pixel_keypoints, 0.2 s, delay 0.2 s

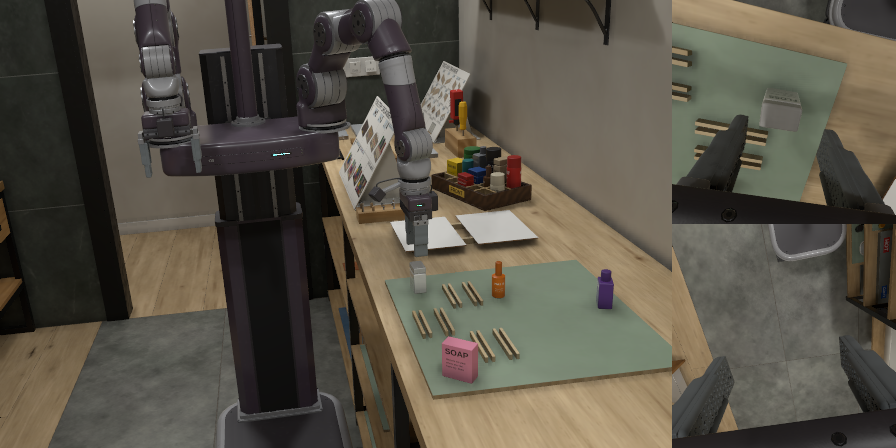R -347 -119 1532, 7 94 34, 99 -11 10, 94. L 177 45 1563, 7 93 35, -14 -34 93, 62. Base. Camera 705, -7 -94 -34

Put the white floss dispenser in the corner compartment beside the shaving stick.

R330333500311420500365412500 L578459501575527501585548501 B500500500
